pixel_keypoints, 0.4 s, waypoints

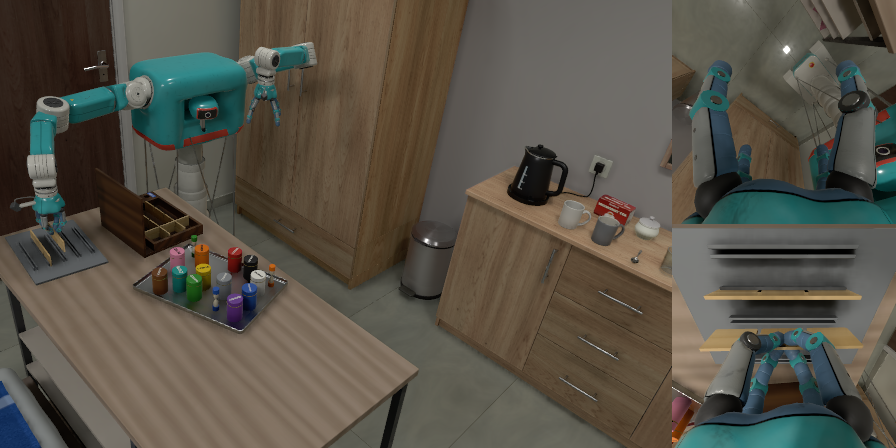R -857 18 1712, -12 85 51, 6 -51 86, 2, tips 0 -8 122, 8 0 122, 0 8 123, -8 0 122. L -263 -393 2071, -12 85 52, -67 32 -67, 126, tips 0 73 123, 73 0 123, 0 -73 123, -73 0 123. Base. Camera 1071, 12 -85 -51

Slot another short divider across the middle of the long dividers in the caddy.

R209421505215475507216472503t500520486i473500478m500470475r528500478 B500500500
